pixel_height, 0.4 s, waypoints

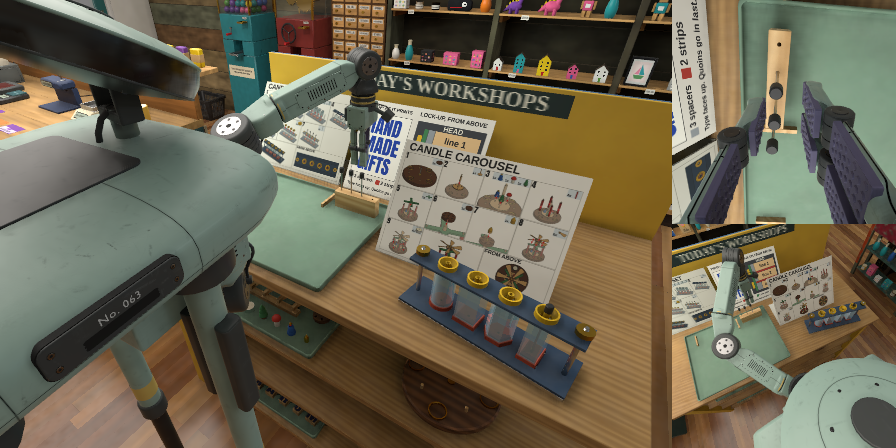R 65 459 1010, 0 100 -1, -48 -1 -88, 28. Base. Camera 652, -1 56 83, 100 2 0

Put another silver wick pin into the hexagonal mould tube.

R362158180501501500500 B500500500
